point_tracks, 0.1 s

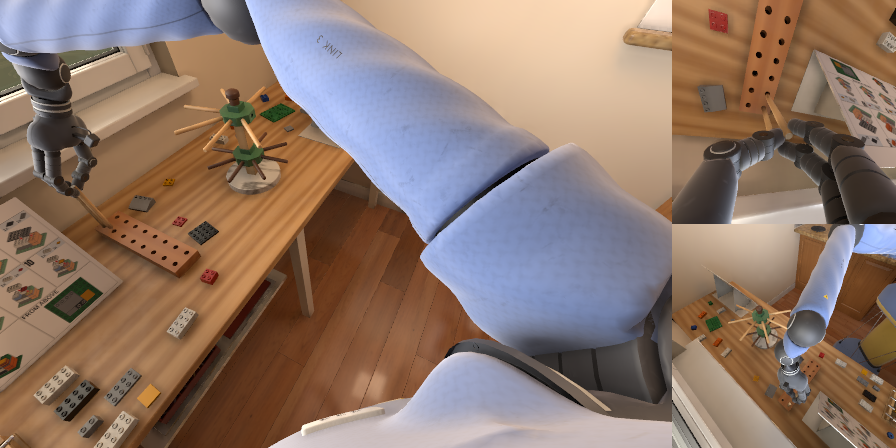R -638 -95 714, -29 77 57, -20 53 -82, 0, tips 0 -10 176, 15 14 179, -15 3 175. Base. Camera 687, 0 -65 -76
0: (60.0, 137.3, 0.646)
1: (75.8, 182.0, 0.722)
2: (68.1, 185.4, 0.706)
3: (0.000, -0.010, 0.176)
4: (0.015, 0.014, 0.179)
5: (-0.015, 0.003, 0.175)
base: (0.000, 0.000, 0.000)

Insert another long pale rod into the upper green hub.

0: (53.2, 117.1, 0.613)
1: (69.3, 165.5, 0.690)
2: (61.5, 169.0, 0.673)
3: (0.000, 0.003, 0.169)
4: (0.015, -0.003, 0.172)
5: (-0.015, -0.001, 0.173)
